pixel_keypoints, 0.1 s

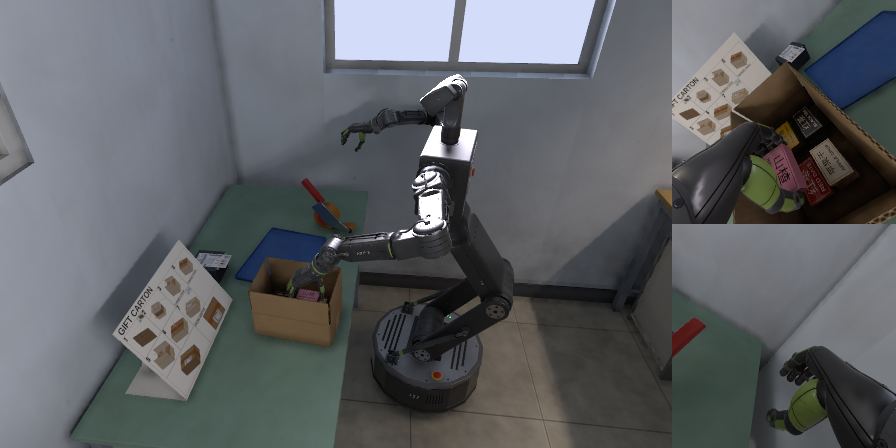R 65 -354 2067, -34 70 62, -88 -47 5, 50, tips 15 14 125, 21 80 126, 4 79 125, -12 80 122, -27 81 110. L -87 228 1477, 9 83 55, 96 6 -26, 66, tips 16 -6 125, 21 -87 125, 4 -87 125, -13 -87 122, -27 -84 109. Base. Camera 1177, -1 -82 -57

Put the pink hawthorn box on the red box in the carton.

R523349500521388500505375500t500500500i500500500m500501500r500500500 L465576520483620518463618516t500489500i500506500m500504500r500502500l500500500 B500500500
